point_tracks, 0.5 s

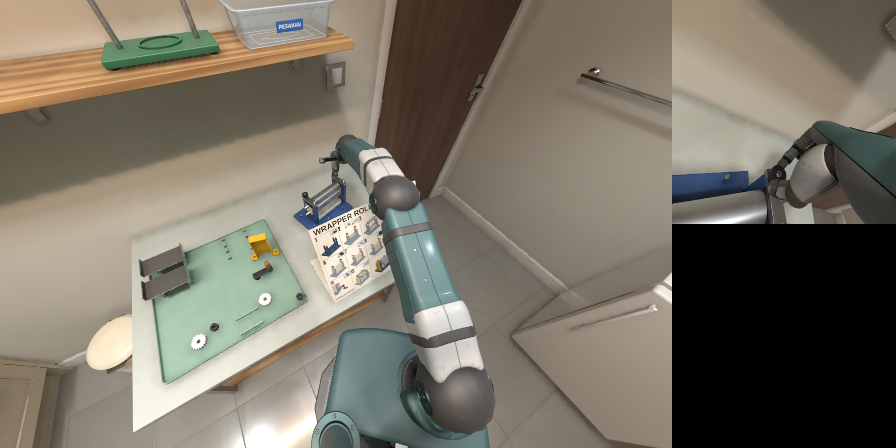R -6 -220 970, -9 61 79, -12 -79 60, 9, tips 14 30 124, 16 63 125, 7 45 63. Base. Camera 803, 0 -60 -80
0: (336.1, 148.0, 0.875)
1: (334.0, 174.4, 0.961)
2: (333.2, 170.1, 0.978)
3: (0.014, 0.030, 0.124)
4: (0.016, 0.063, 0.125)
5: (0.007, 0.045, 0.063)
base: (0.000, 0.000, 0.000)

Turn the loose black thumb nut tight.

0: (336.4, 148.0, 0.875)
1: (334.4, 175.0, 0.959)
2: (333.4, 169.5, 0.980)
3: (0.014, 0.024, 0.124)
4: (0.016, 0.069, 0.126)
